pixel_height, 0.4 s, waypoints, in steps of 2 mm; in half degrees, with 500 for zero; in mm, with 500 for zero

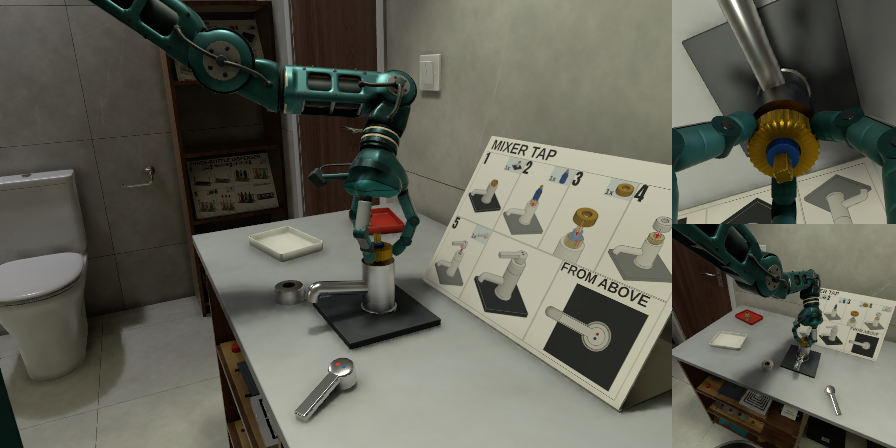R 54 287 751, 0 100 0, 47 0 88, 42, tips 0 -30 152, 25 14 152, -25 15 152. Camera 1229, -1 31 95, 100 4 0

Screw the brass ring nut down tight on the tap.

R377246471500440500506t500497500i502501500m497501500
